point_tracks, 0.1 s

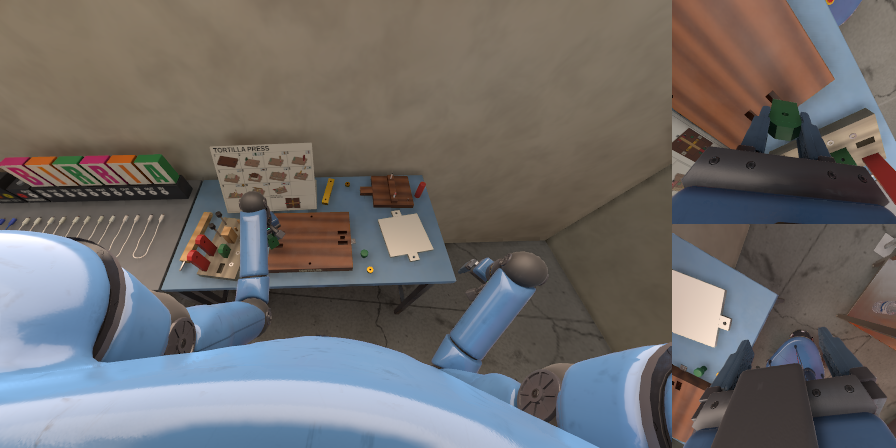R 432 177 682, 15 36 92, 66 66 -36, 94. L -248 59 860, 0 54 84, -75 55 -35, 39. Base. Camera 870, 0 -54 -84
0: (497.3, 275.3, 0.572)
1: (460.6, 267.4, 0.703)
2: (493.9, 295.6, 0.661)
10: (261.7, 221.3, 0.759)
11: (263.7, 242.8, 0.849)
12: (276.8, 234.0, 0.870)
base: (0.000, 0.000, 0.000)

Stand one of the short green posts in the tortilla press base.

0: (497.1, 275.5, 0.571)
1: (460.5, 267.5, 0.702)
2: (493.8, 295.8, 0.660)
10: (261.6, 220.8, 0.760)
11: (268.0, 239.3, 0.858)
12: (272.5, 236.4, 0.864)
